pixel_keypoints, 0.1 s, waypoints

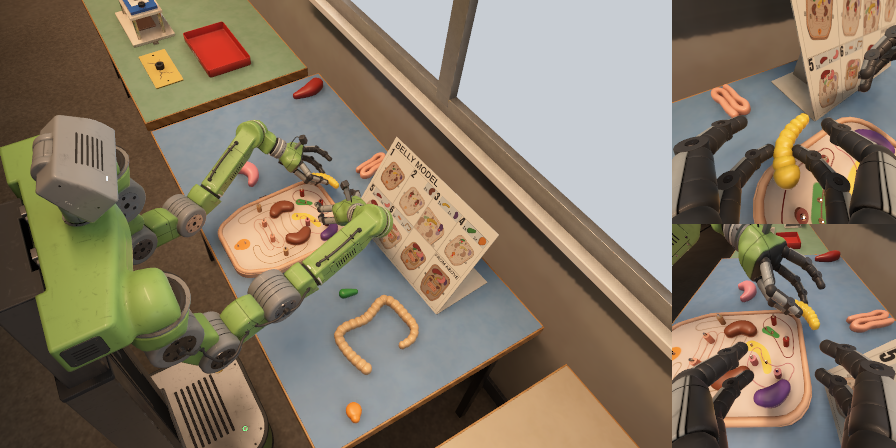R -5 -57 1532, -39 -20 90, 87 -38 30, 79, tips 18 -47 146, 18 48 147, -18 45 147, -18 -45 147. L -40 -160 1642, 82 41 40, -9 79 -60, 82, tips 18 49 147, 18 -49 147, -18 -18 148, -18 17 148. Base. Camera 1316, 0 -61 -79

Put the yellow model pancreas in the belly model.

R513482493479481493512460495i500499500m500500500r500500500 L452397494482442492487404496t500500500i500500500m500517494r500484494 B460474500
